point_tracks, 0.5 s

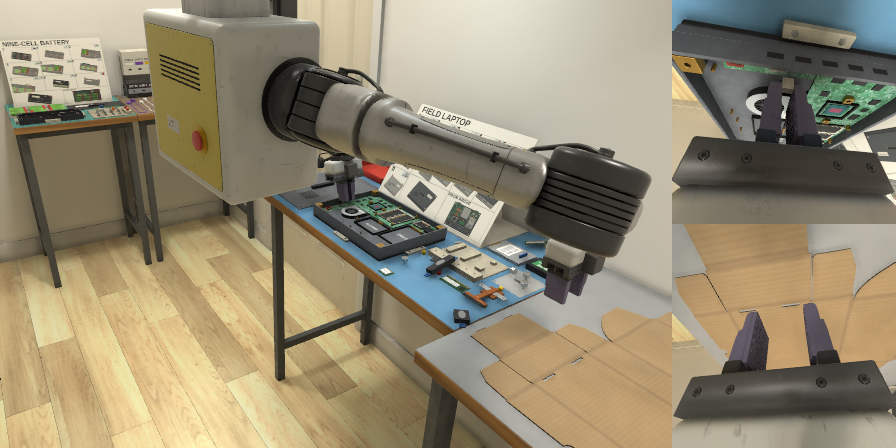R 406 117 932, -3 90 44, 81 -23 53, 38. L 30 -78 1467, 11 97 23, 85 -21 49, 9. Base. Camera 624, 3 -90 -44
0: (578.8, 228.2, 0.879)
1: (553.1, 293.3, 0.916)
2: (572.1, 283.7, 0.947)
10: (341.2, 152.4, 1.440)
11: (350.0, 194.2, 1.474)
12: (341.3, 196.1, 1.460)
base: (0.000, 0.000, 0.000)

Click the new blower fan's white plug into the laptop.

0: (578.8, 228.1, 0.880)
1: (553.1, 293.3, 0.916)
2: (572.2, 283.7, 0.947)
10: (337.5, 153.6, 1.439)
11: (346.2, 195.3, 1.473)
12: (338.4, 197.2, 1.460)
